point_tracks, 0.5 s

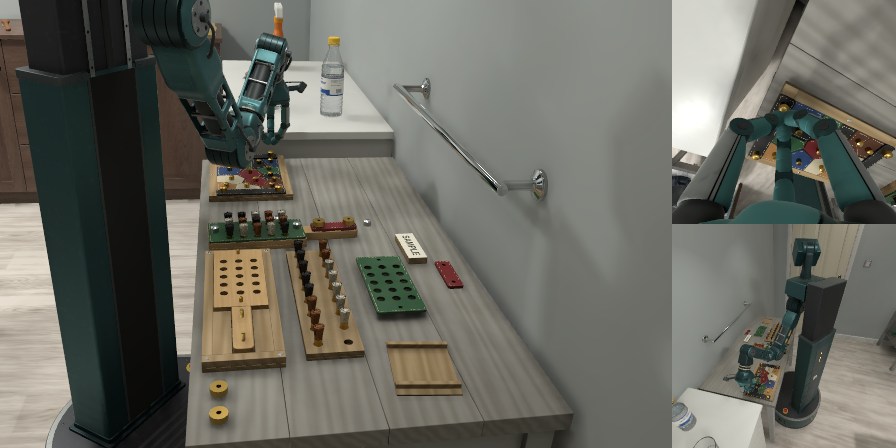R -163 -214 1617, -4 90 43, 11 43 -90, 0, tips 0 -6 153, 6 3 153, -7 4 152. Base. Camera 576, 5 -90 -43
0: (269.9, 90.0, 1.566)
1: (269.9, 136.2, 1.626)
2: (270.1, 138.7, 1.608)
3: (0.000, -0.006, 0.153)
4: (0.006, 0.003, 0.153)
5: (-0.007, 0.004, 0.152)
base: (0.000, 0.000, 0.000)

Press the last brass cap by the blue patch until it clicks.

0: (270.0, 67.7, 1.543)
1: (270.0, 115.5, 1.603)
2: (270.1, 117.7, 1.585)
3: (0.000, -0.003, 0.151)
4: (0.001, 0.000, 0.150)
5: (-0.003, 0.002, 0.150)
